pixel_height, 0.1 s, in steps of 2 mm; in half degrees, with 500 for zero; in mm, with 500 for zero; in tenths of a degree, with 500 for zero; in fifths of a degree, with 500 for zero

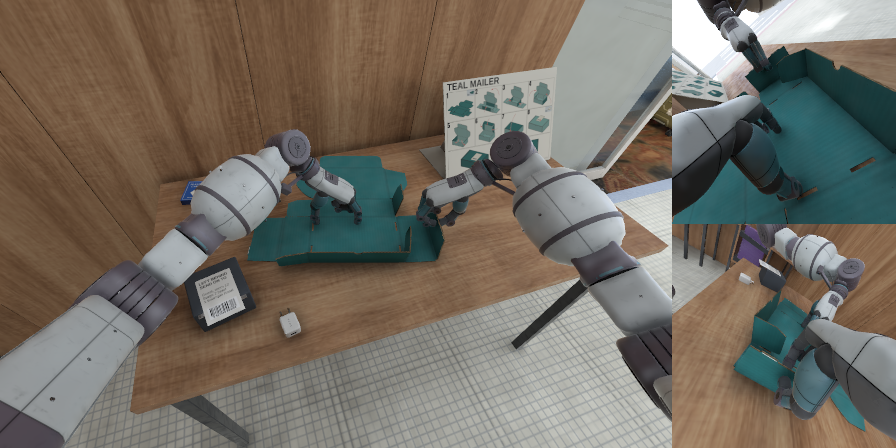R 251 597 548, -12 99 1, -99 -12 0, 0, tips 25 39 134, 29 58 132, 9 55 79. L 2 630 595, 0 100 2, -100 0 1, 65, tips 21 0 153, 21 -117 154, 8 -55 93. Base. Head 2 48. Camera 1451, 0 74 68, 100 0 0

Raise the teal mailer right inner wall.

R427219433500500492500t501514493i501493496m500500500 L335224399499500500485t502481501i502517502m500500500
